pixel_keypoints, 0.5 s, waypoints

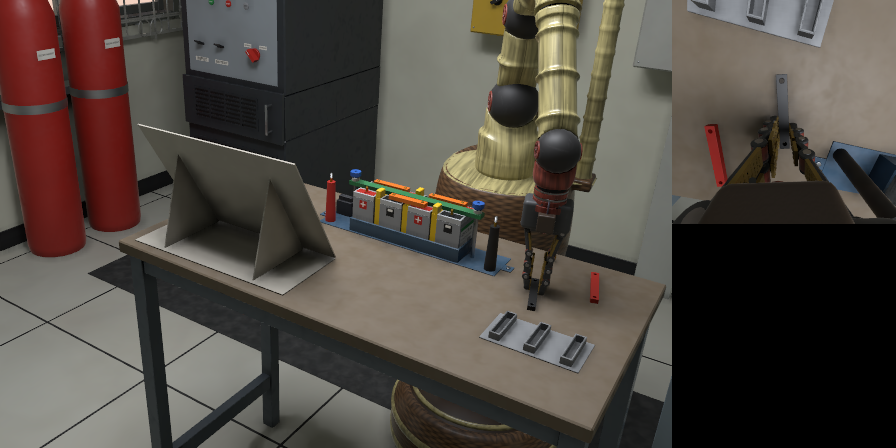R 405 115 1414, -3 91 42, -95 -16 27, 15. Base. Camera 713, 2 -91 -42

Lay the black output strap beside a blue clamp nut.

R699402478694490477685486480 B500500500
